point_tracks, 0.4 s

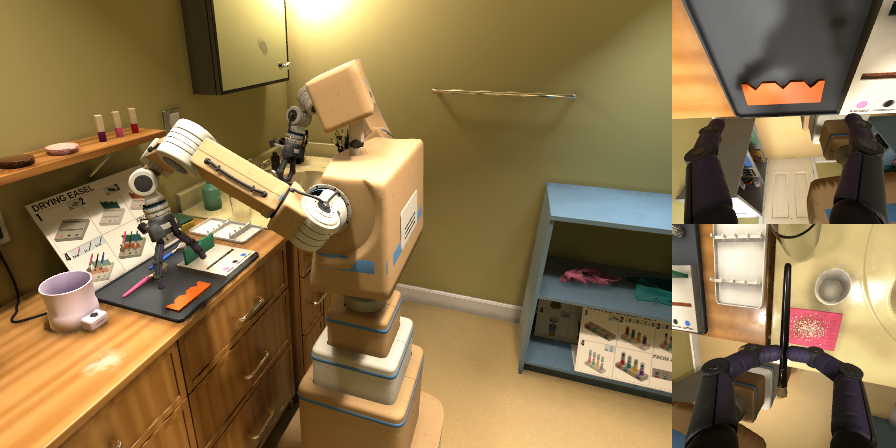R -184 -143 1538, -25 94 23, 32 -14 94, 3, tips 0 -10 130, 0 10 130. L -390 115 1109, 29 91 29, 37 -38 85, 126, tips 0 80 144, 0 -79 144. Base. Camera 640, -1 -91 -41
0: (290.5, 149.2, 1.511)
1: (281.5, 182.7, 1.528)
2: (284.3, 182.3, 1.549)
3: (0.000, -0.010, 0.130)
4: (0.000, 0.010, 0.130)
10: (162.9, 225.1, 1.074)
11: (199.9, 255.3, 1.171)
12: (161.4, 282.4, 1.047)
13: (0.000, 0.080, 0.144)
14: (0.000, -0.079, 0.144)
base: (0.000, 0.000, 0.000)

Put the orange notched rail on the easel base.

0: (290.6, 149.1, 1.510)
1: (281.7, 182.7, 1.529)
2: (284.1, 182.3, 1.547)
3: (0.000, -0.002, 0.125)
4: (0.000, -0.003, 0.122)
10: (163.5, 231.2, 1.080)
11: (200.4, 261.0, 1.176)
12: (162.1, 288.4, 1.052)
13: (0.000, 0.079, 0.144)
14: (0.000, -0.078, 0.144)
